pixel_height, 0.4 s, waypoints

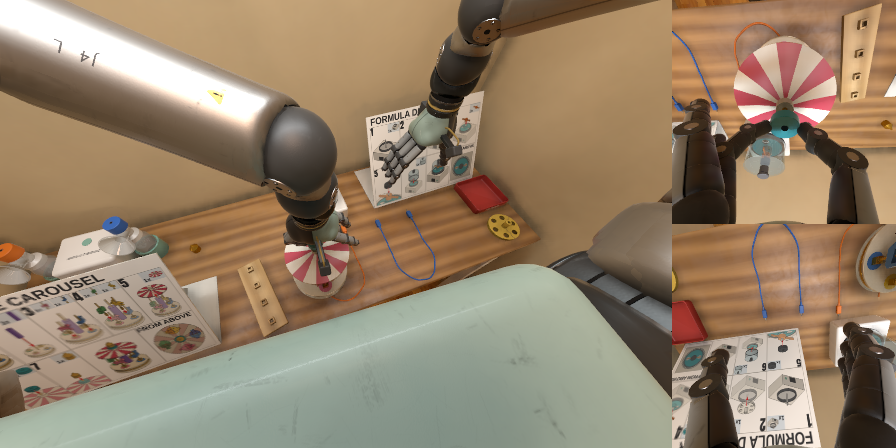R 200 400 407, 0 100 0, -96 0 -27, 126, tips 0 -75 145, 23 74 147, 0 74 147, -23 74 147. L -47 442 226, -4 98 19, -98 0 -20, 28, tips 0 25 145, 23 -87 141, 0 -21 146, -23 -78 145. Base. Camera 667, 0 86 52, 100 0 0

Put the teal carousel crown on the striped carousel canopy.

R416165267 L314240216500500499486t500490497i500500500m500513496r500500500 B500500500
